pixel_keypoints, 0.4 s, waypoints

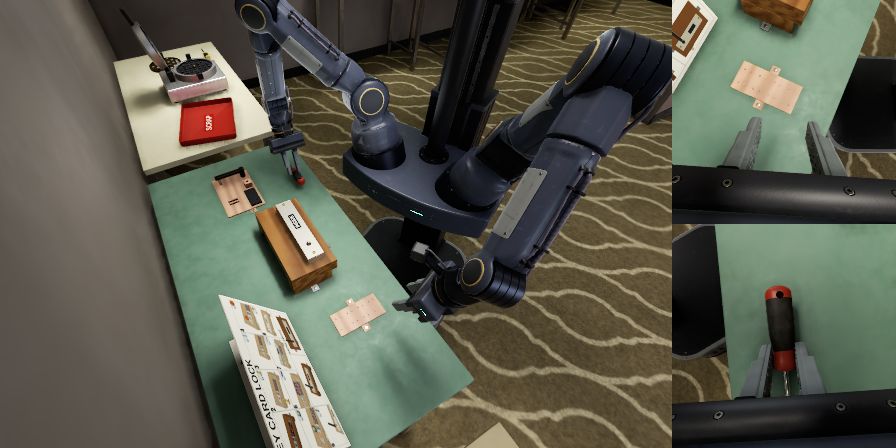R -144 -185 1146, 21 88 42, -89 35 -28, 21. L 145 149 690, -39 30 87, 65 -58 49, 44. Base. Camera 783, -1 -65 -76

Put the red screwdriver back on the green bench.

R448367501460417499455421504 L613612487583607490566639489 B500500500
